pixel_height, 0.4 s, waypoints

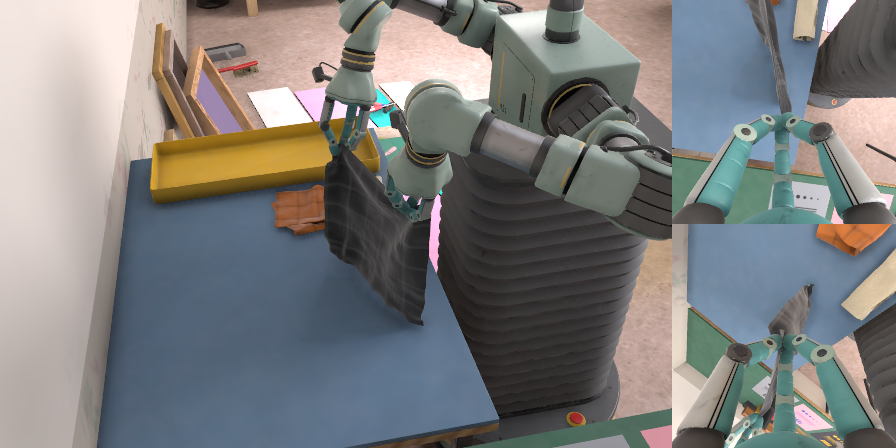R -26 675 1078, -22 94 -27, 93 29 22, 0, tips 0 -10 148, 7 3 148, -3 4 148. L 84 663 878, -10 91 40, 64 -24 73, 0, tips 0 4 148, 2 -6 148, -9 -8 148. Base. Camera 961, -3 62 78, 100 5 0

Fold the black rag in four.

R343144291504496499517t500520488i476487483m521486483 L413207291500501500517t500481489i481515485m521515485 B500500500
